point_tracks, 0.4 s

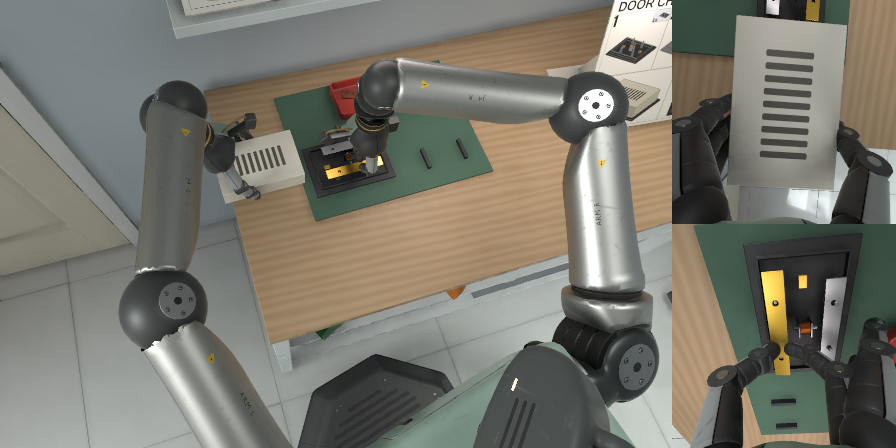R 53 -133 1038, -8 37 93, -32 -89 33, 3, tips 0 -13 143, 23 89 140, 0 8 143, -23 84 143. L -176 -111 968, 36 22 91, 31 89 -34, 99, tips 0 59 145, 23 -57 146, 0 -57 146, -23 -57 146. Base. Camera 967, 7 -37 -93
0: (368.3, 128.3, 0.927)
1: (362.2, 164.4, 1.035)
2: (358.5, 155.1, 1.042)
3: (0.000, -0.013, 0.143)
4: (0.023, 0.089, 0.140)
5: (0.000, 0.008, 0.143)
6: (-0.023, 0.084, 0.143)
10: (208.8, 143.9, 0.860)
11: (252.7, 192.7, 0.948)
12: (237.4, 141.1, 0.989)
13: (0.000, 0.059, 0.145)
14: (0.023, -0.057, 0.146)
15: (0.000, -0.057, 0.146)
16: (-0.023, -0.057, 0.146)
base: (0.000, 0.000, 0.000)

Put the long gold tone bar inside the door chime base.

0: (367.8, 131.3, 0.936)
1: (361.6, 166.1, 1.044)
2: (358.4, 158.0, 1.051)
3: (0.000, 0.012, 0.128)
5: (0.000, -0.026, 0.119)
6: (-0.023, 0.089, 0.139)
10: (208.8, 143.9, 0.859)
11: (251.7, 189.4, 0.951)
12: (238.3, 144.2, 0.986)
13: (0.000, 0.022, 0.143)
14: (0.023, -0.034, 0.146)
15: (0.000, -0.032, 0.146)
16: (-0.023, -0.032, 0.146)
